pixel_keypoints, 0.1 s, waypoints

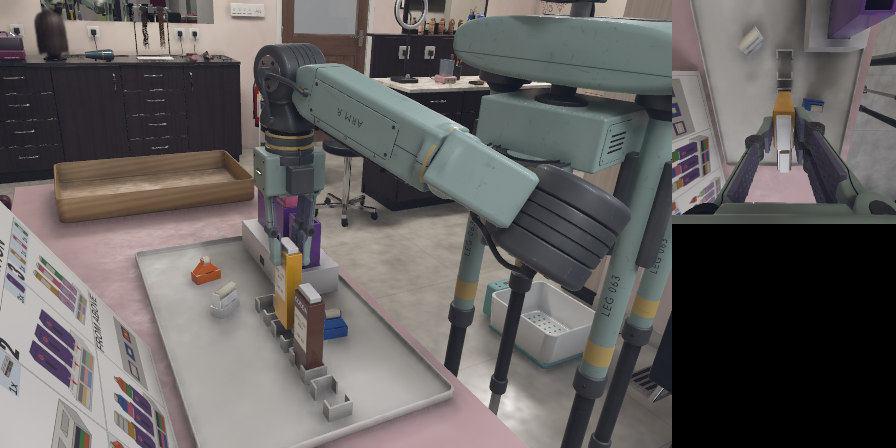R -68 37 742, -5 92 40, 89 -14 43, 24. Base. Camera 1343, 5 -92 -40

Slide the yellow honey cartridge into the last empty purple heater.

R456360496443486499466481494 B500500500
